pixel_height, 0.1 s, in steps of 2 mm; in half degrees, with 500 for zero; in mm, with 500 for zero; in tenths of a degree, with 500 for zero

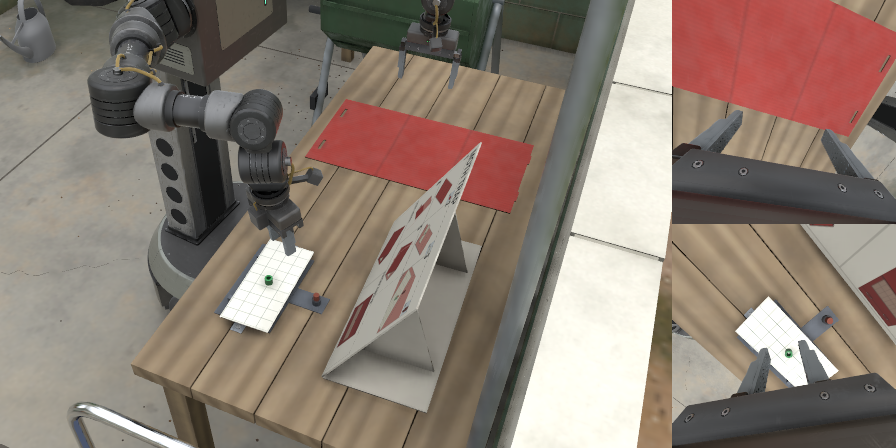R -94 962 928, 10 99 8, 61 0 -79, 40. L 220 920 1426, -4 100 -2, -95 -4 30, 110. Base. Camera 1872, 1 70 71, 100 -1 0

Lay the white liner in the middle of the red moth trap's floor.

R267257443491498511500 L434083467501451500500 B500500500
